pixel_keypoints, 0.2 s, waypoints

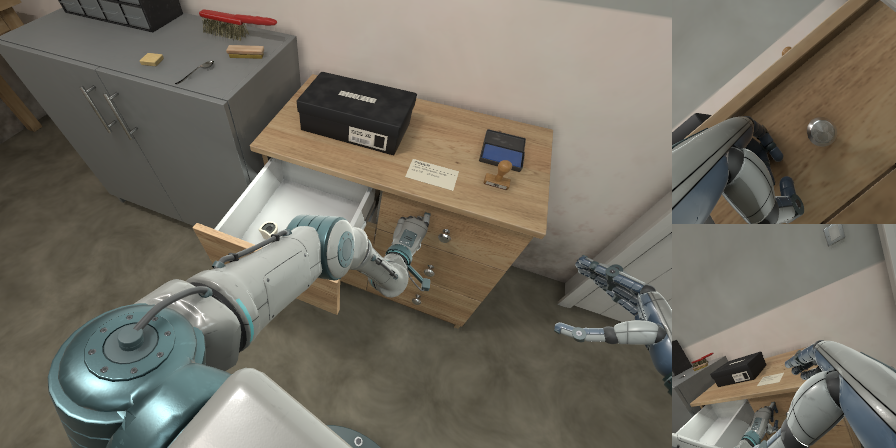R 355 104 507, -74 -19 65, 50 -80 34, 93, tips 15 -10 122, 21 103 119, 4 105 123, -13 105 119, -28 101 98. L 236 17 957, 34 -9 93, -34 92 21, 7, tips 17 -29 104, 18 -67 105, 7 -36 87, -9 -32 78, -18 -32 70. Camera 817, 0 -60 -80

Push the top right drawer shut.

R849648501 L573530476576529480581512478t500501500i499500500m500500500r500500500l501500500
